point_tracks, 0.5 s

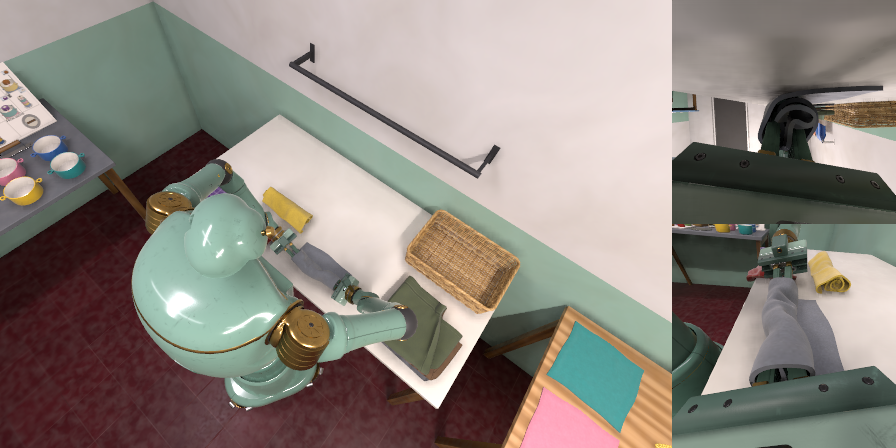R -34 220 1322, -73 -33 60, 54 -81 20, 10. L -151 141 1363, 68 73 8, 71 -68 17, 11. Base. Camera 1288, 6 -51 -86
0: (349.0, 291.5, 1.250)
1: (324.5, 280.9, 1.319)
2: (328.6, 274.7, 1.325)
10: (278.3, 236.2, 1.353)
11: (301.2, 254.6, 1.365)
12: (295.8, 259.8, 1.360)
base: (0.000, 0.000, 0.000)

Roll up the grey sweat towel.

0: (349.1, 291.4, 1.250)
1: (324.8, 280.5, 1.319)
2: (328.3, 275.0, 1.324)
10: (278.2, 236.1, 1.354)
11: (302.4, 253.2, 1.367)
12: (294.4, 261.0, 1.359)
